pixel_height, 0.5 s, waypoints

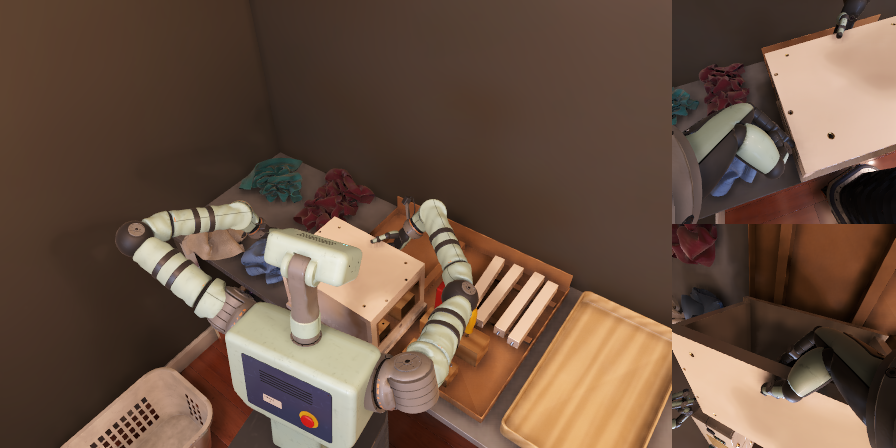R 10 1160 1101, -98 8 -20, 7 99 9, 14, tips 14 12 104, 18 39 104, 3 38 105. L -256 1144 1071, 27 83 -49, -51 -30 -80, 0, tips 18 -37 67, 14 -42 105, 5 -37 62. Base. Camera 1373, -6 69 72, 100 9 0

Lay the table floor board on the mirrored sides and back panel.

R374246213501501498524t499496500i501524500m500523500 L285256229t500500500i500501500m500500501 B500500500
